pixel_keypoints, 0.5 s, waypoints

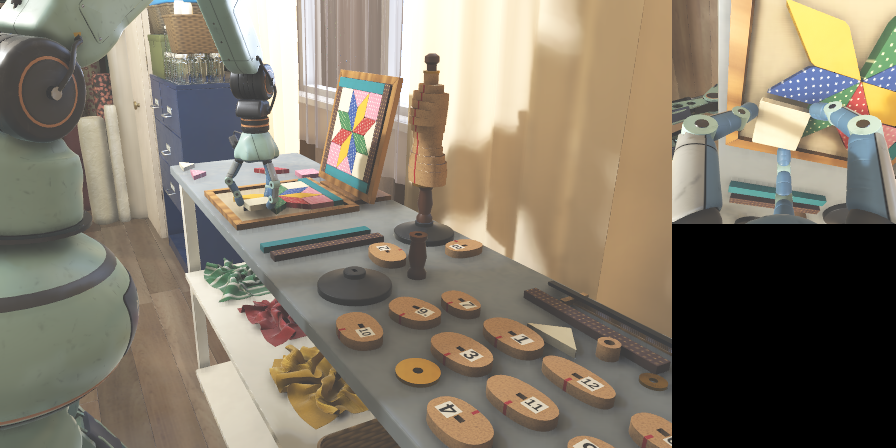R -169 -56 1228, 1 94 33, 98 -7 19, 66, tips 0 -41 147, 35 20 146, -35 20 146. Base. Camera 394, -1 -94 -33

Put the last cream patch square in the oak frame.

R419384503407465504438462501t500502500i499498500m502499500 B500500500
